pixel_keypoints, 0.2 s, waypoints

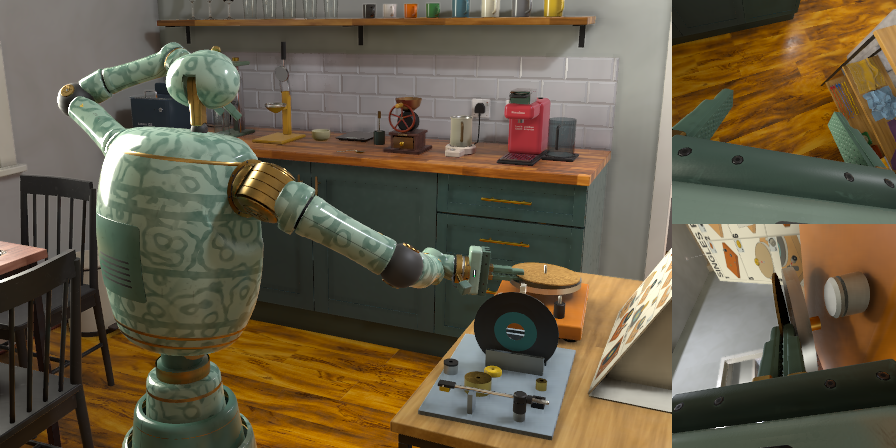R 440 121 1826, 99 9 -9, -6 96 26, 2. L -305 -314 2138, 59 60 54, 52 23 -82, 110. Base. Camera 724, -1 -96 -28

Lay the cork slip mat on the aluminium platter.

R630566500682564499679582500 L363289500
